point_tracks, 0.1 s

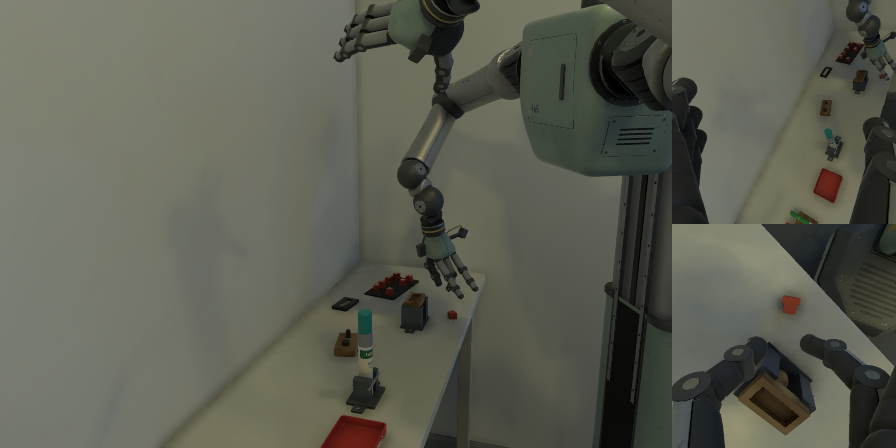R 284 156 1525, 22 92 33, 46 20 -87, 25, tips 0 -22 145, 23 101 131, 0 21 146, -23 100 131. L 83 -226 810, -27 19 94, 91 37 19, 126, tips 0 76 145, 23 -74 147, 0 -74 147, -23 -74 147. Base. Camera 636, -3 -97 -25
0: (434.8, 241.0, 1.485)
1: (437.1, 279.7, 1.545)
2: (447.8, 284.6, 1.505)
3: (0.000, -0.022, 0.145)
4: (0.023, 0.101, 0.131)
5: (0.000, 0.021, 0.146)
6: (-0.023, 0.100, 0.131)
10: (430.3, 16.8, 0.697)
11: (439.2, 83.8, 0.824)
12: (346.8, 39.4, 0.797)
13: (0.000, 0.076, 0.145)
14: (0.023, -0.074, 0.147)
15: (0.000, -0.074, 0.147)
16: (-0.023, -0.074, 0.147)
base: (0.000, 0.000, 0.000)

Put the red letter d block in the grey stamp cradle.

0: (432.8, 247.7, 1.493)
1: (440.6, 285.6, 1.549)
2: (449.7, 290.4, 1.507)
3: (0.000, -0.023, 0.145)
4: (0.023, 0.102, 0.129)
5: (0.000, 0.021, 0.147)
6: (-0.023, 0.103, 0.128)
10: (430.2, 16.9, 0.697)
11: (439.0, 83.9, 0.824)
12: (346.6, 39.4, 0.797)
base: (0.000, 0.000, -0.001)
